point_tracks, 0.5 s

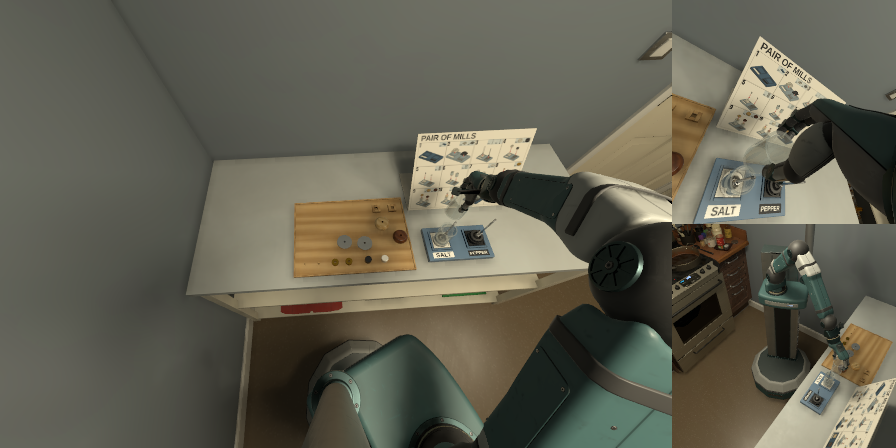R 380 -73 750, -1 47 88, 35 -82 45, 49, tips 15 12 124, 24 76 125, 6 77 125. Base. Head 62 62. Camera 885, 0 -47 -88
0: (484.0, 172.1, 0.645)
1: (461.2, 207.8, 0.735)
2: (464.0, 189.5, 0.766)
3: (0.015, 0.012, 0.124)
4: (0.024, 0.076, 0.125)
5: (0.006, 0.077, 0.125)
base: (0.000, 0.000, 0.000)
head: (1.083, 1.081)

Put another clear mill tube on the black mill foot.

0: (531.9, 176.8, 0.636)
1: (501.5, 209.6, 0.730)
2: (505.7, 196.1, 0.752)
3: (0.016, 0.026, 0.123)
4: (0.023, 0.070, 0.125)
5: (0.006, 0.069, 0.124)
